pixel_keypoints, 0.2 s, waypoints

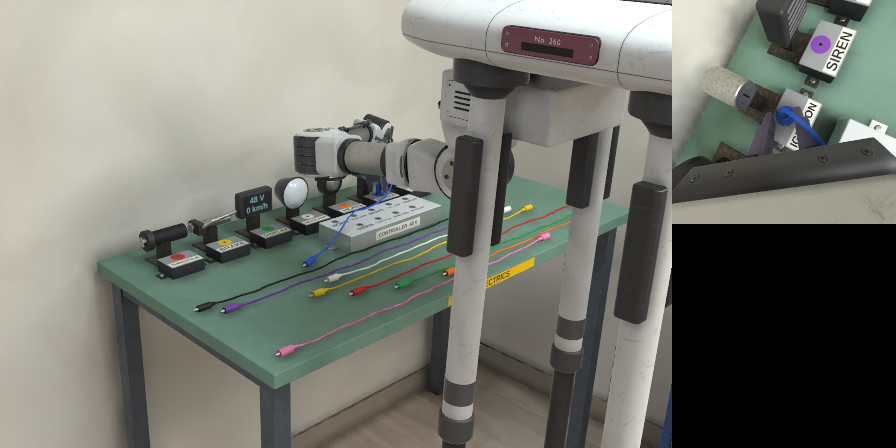R 109 -97 2105, 8 56 82, 99 8 -15, 26. Base. Camera 732, 1 -93 -37

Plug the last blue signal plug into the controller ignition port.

R539393496 B500500500
